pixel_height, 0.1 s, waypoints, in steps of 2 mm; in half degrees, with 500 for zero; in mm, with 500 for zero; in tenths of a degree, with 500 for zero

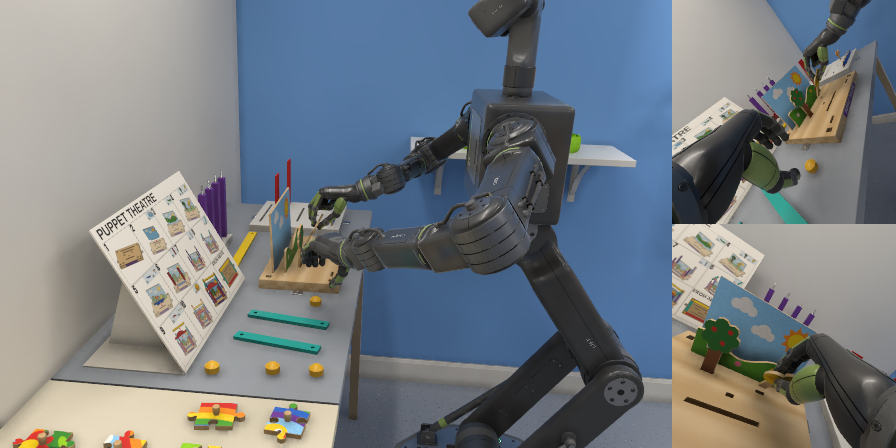R -35 512 1501, -49 87 -8, -87 -47 16, 0, tips 15 39 124, 24 53 125, 7 54 125, -10 43 56, -22 42 51. L -7 516 1191, -26 87 42, 46 49 -74, 45, tips 15 -17 124, 21 -76 125, 4 -77 125, -12 -78 122, -27 -79 109. Base. Camera 1413, 1 32 95, 100 -2 0

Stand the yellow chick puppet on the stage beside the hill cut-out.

R317225446497503501499t502514495i498493498m499494497r500500500l501499501 L326271448500500499499t500500500i500500500m500500500r500500500l500500500 B500500500
